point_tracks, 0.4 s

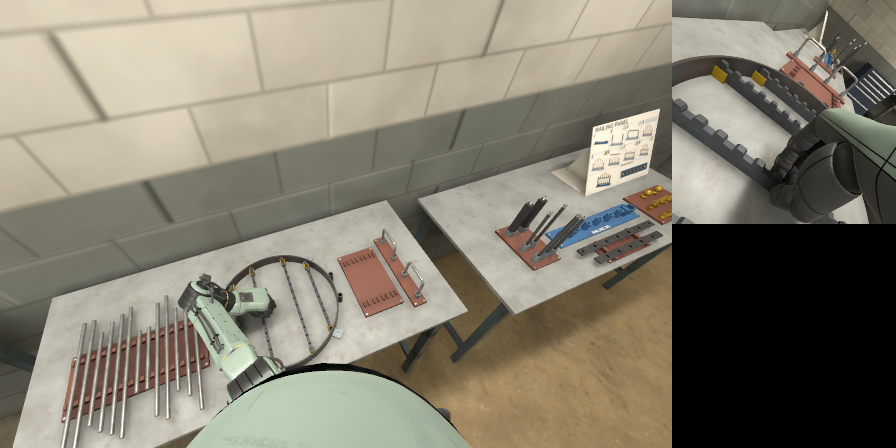R -253 296 976, 5 67 74, 92 -31 22, 3, tips 19 44 148, 30 66 150, 8 66 150, -14 52 67. Head -3 49. Camera 957, 0 -66 -75
0: (250.8, 293.2, 0.887)
1: (257.0, 311.7, 0.974)
2: (263.6, 309.2, 0.979)
3: (0.019, 0.044, 0.148)
4: (0.030, 0.066, 0.150)
5: (0.008, 0.066, 0.150)
6: (-0.014, 0.052, 0.067)
head: (-0.056, 0.849)

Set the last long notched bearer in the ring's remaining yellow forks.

0: (250.7, 293.1, 0.886)
1: (256.3, 312.0, 0.972)
2: (264.0, 309.0, 0.978)
3: (0.019, 0.042, 0.148)
4: (0.031, 0.069, 0.150)
5: (0.008, 0.068, 0.151)
